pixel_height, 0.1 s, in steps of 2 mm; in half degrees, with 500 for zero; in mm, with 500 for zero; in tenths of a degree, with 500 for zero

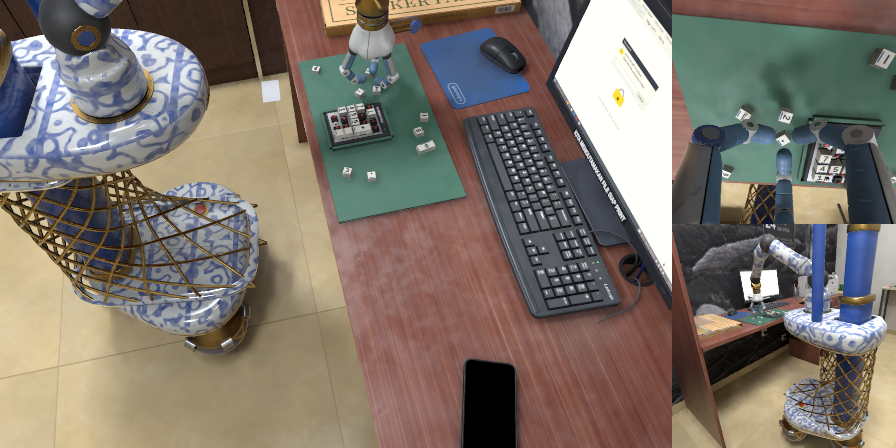R 37 875 893, -1 100 0, -23 0 -97, 21, tips 0 -19 133, 16 9 133, -16 9 132. Base. Camera 1672, -4 85 52, 100 4 0

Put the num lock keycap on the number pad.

R370068394500512500501t500499499i501500500m500500500 B500500500
